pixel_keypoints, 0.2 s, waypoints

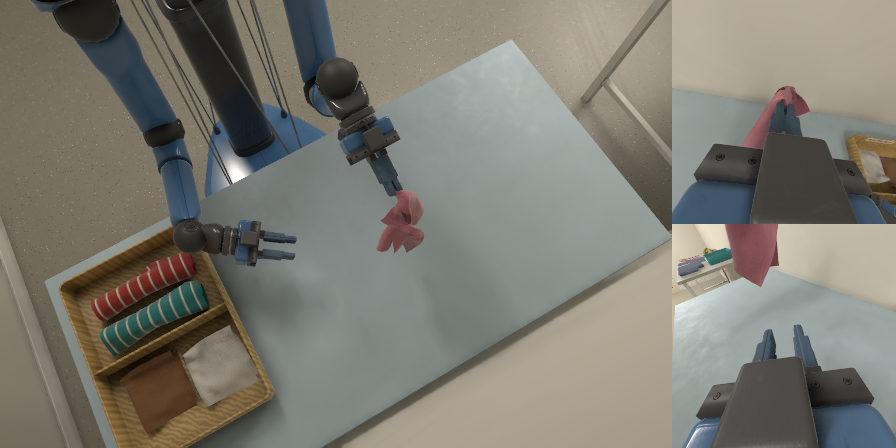R -106 55 1186, 98 12 19, -6 95 -31, 28. L 106 -66 950, 47 88 9, -87 48 -12, 2. Base. Camera 1318, -4 -31 -95

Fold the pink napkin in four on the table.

R401525498454519499453549499 L527359500553448501560442500 B500500500
